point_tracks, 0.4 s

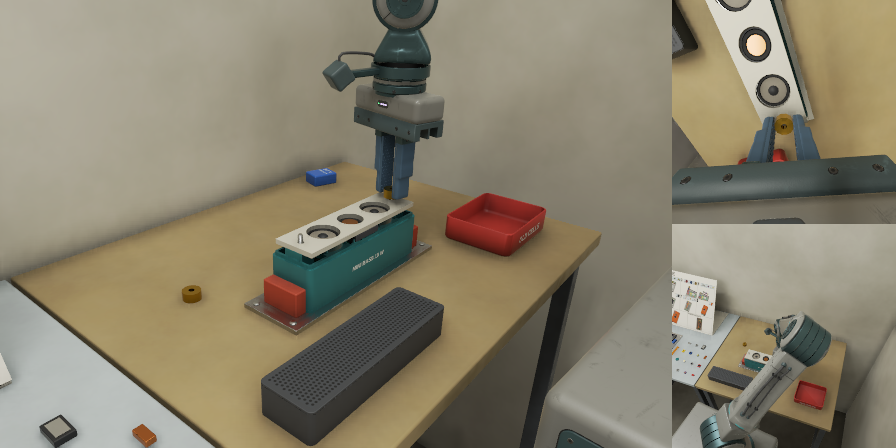R 72 -50 708, -2 91 41, -60 -34 73, 20. Camera 1138, 2 -91 -41
0: (397.9, 89.7, 0.658)
1: (401.9, 189.0, 0.693)
2: (380.9, 179.7, 0.722)

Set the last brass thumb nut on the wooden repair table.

0: (398.6, 88.3, 0.656)
1: (403.6, 183.4, 0.706)
2: (379.1, 183.0, 0.705)
